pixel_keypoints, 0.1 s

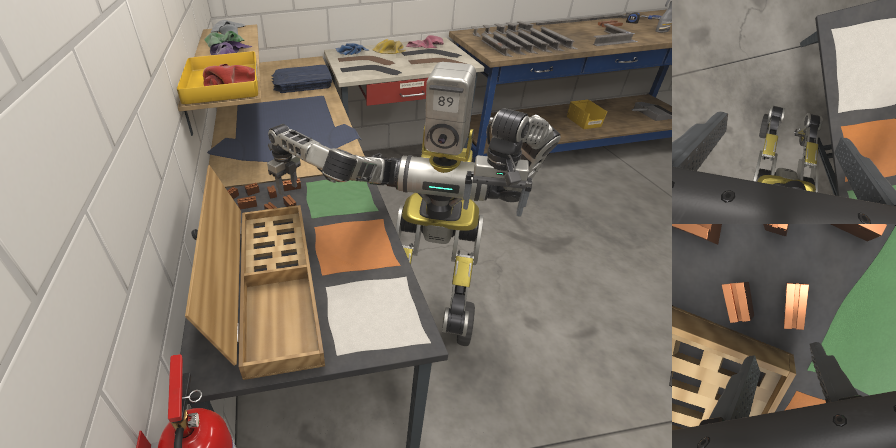R -175 -132 1564, 6 78 62, 69 -48 54, 52. L 372 -41 1028, 5 78 62, -96 -14 25, 110. Base. Camera 1793, -5 -78 -62

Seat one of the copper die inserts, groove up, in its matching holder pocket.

R447402515443450517458439513 L664407500 B500500500
